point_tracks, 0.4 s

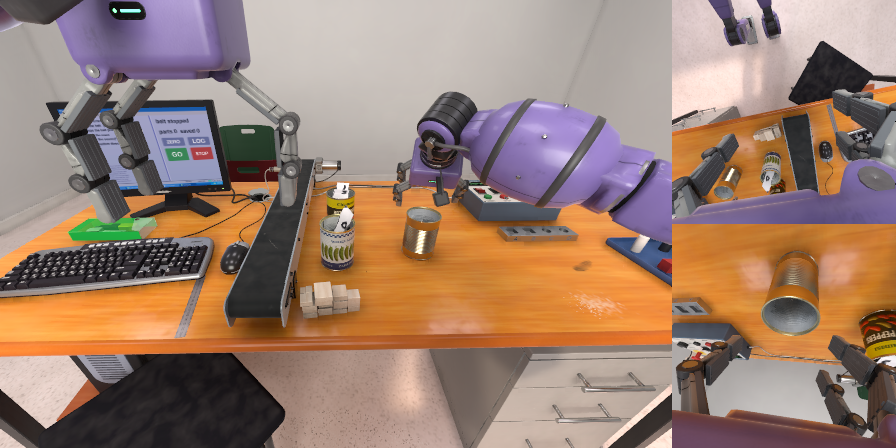R 219 -70 642, 19 35 92, -95 -15 26, 112. L -114 -20 249, 0 86 51, -100 1 -2, 128. Camera 1173, 0 -86 -51
0: (433.6, 166.6, 0.532)
1: (455.7, 197.3, 0.625)
2: (398.5, 190.3, 0.659)
10: (172.3, 47.9, 0.188)
11: (131.6, 202.4, 0.248)
12: (291.8, 200.9, 0.251)

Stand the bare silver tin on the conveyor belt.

0: (429.8, 188.6, 0.555)
1: (451.4, 214.8, 0.649)
2: (396.3, 207.5, 0.682)
10: (172.5, 48.1, 0.189)
11: (131.8, 202.5, 0.248)
12: (291.8, 201.0, 0.251)
